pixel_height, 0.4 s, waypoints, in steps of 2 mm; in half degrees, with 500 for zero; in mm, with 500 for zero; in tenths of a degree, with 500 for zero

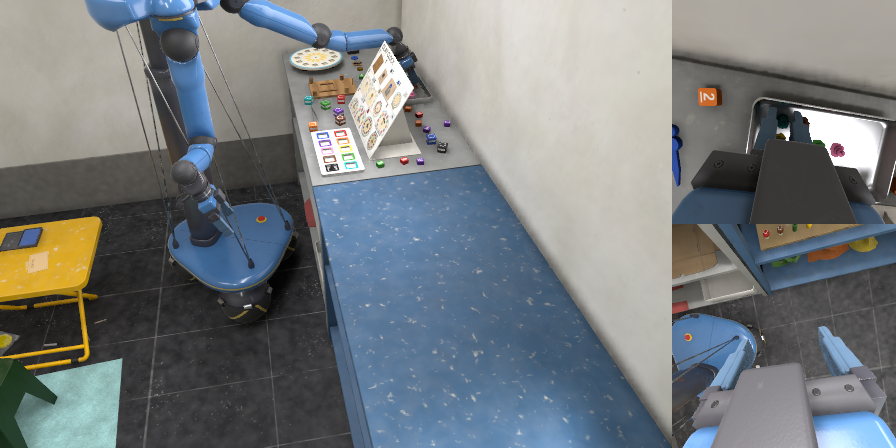R -388 1111 1385, 43 90 6, 14 0 -99, 94. L 299 1075 2288, 43 90 7, 16 0 -99, 22. Base. Camera 1884, -3 63 77, 100 4 0

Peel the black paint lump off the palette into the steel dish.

R227220387 L414077409500500500501 B500500500
